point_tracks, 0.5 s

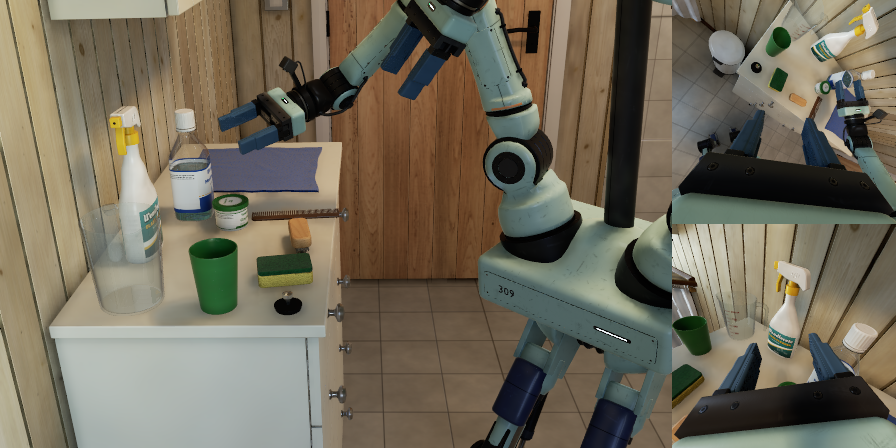R -183 -164 1330, -83 43 -34, -55 -60 58, 67. L 93 -209 1039, -50 70 51, -34 -70 63, 53. Camera 579, -3 -91 -41
0: (290.9, 108.0, 1.371)
1: (246.0, 146.1, 1.305)
2: (223.4, 120.4, 1.355)
10: (449.5, 3.6, 0.979)
11: (390.2, 61.1, 1.062)
12: (410.8, 90.7, 1.016)

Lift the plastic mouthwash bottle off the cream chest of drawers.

0: (303.8, 118.0, 1.405)
1: (259.4, 158.7, 1.338)
2: (236.6, 129.5, 1.417)
10: (449.3, 3.8, 0.978)
11: (390.1, 61.2, 1.062)
12: (410.7, 90.9, 1.016)
